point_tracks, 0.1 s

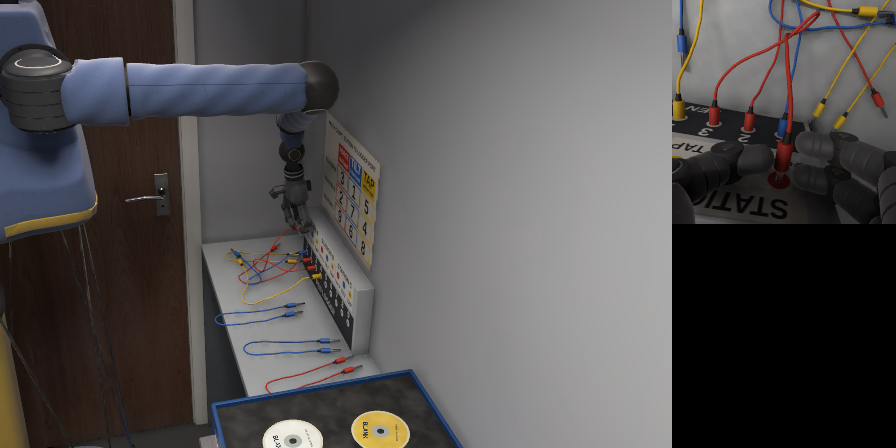R -115 13 2133, 6 87 49, -42 -42 80, 16, tips 0 -20 159, 15 19 160, -15 18 160. Base. Camera 1144, 6 -89 -45
0: (295.1, 193.0, 2.074)
1: (300.6, 229.7, 2.118)
2: (296.2, 224.8, 2.147)
3: (0.000, -0.020, 0.159)
4: (0.015, 0.019, 0.160)
5: (-0.015, 0.018, 0.160)
base: (0.000, 0.000, 0.000)

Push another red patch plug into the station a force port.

0: (294.9, 193.0, 2.074)
1: (300.6, 229.9, 2.117)
2: (295.9, 224.6, 2.148)
3: (0.000, -0.021, 0.159)
4: (0.015, 0.020, 0.160)
5: (-0.015, 0.020, 0.160)
